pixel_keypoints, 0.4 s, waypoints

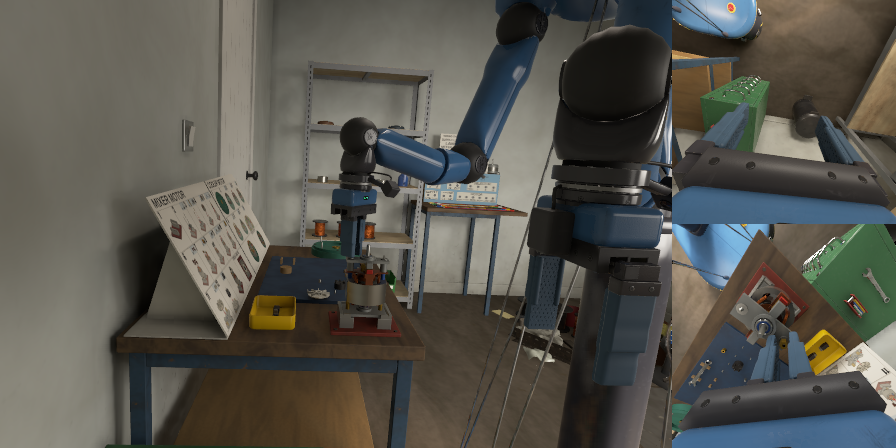R 31 52 858, -6 99 16, -57 10 -82, 17. L 210 102 376, -6 98 16, 7 17 -98, 94. Base. Camera 350, 6 -98 -16

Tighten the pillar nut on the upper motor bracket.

R518448500511534503518540498 L754470499 B500500500
